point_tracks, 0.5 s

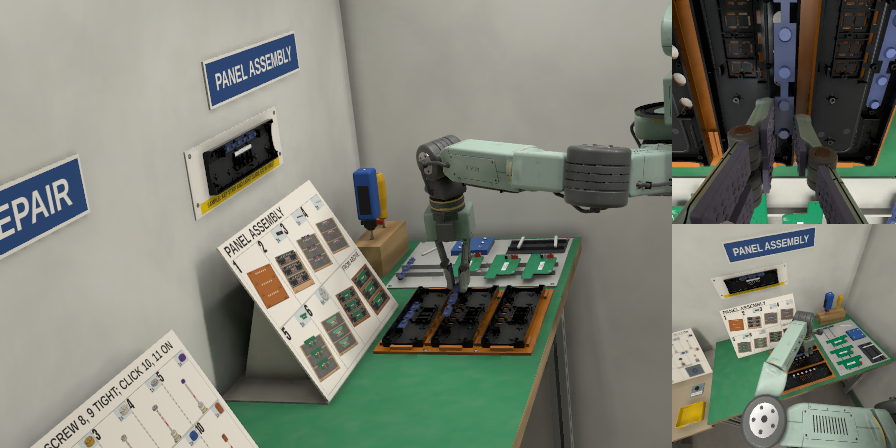R 229 104 1918, 16 91 39, -94 3 34, 13. Base. Camera 694, -13 -96 -27
0: (448.7, 220.2, 1.872)
1: (465.1, 278.0, 1.912)
2: (447.7, 278.1, 1.924)
base: (0.000, 0.000, 0.000)

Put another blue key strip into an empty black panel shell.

0: (449.0, 221.3, 1.864)
1: (464.8, 279.2, 1.906)
2: (449.3, 279.4, 1.916)
